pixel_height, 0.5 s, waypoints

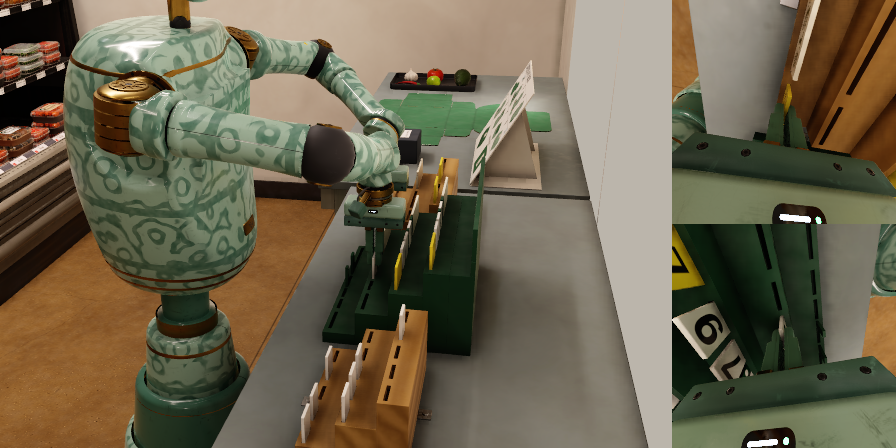R 66 674 1405, 0 100 0, -98 0 20, 4. L 98 718 1718, -1 100 0, 98 0 -20, 4. Base. Camera 778, -1 39 92, 100 1 0

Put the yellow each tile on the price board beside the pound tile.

R374248124500500500520 L382202095501501500496
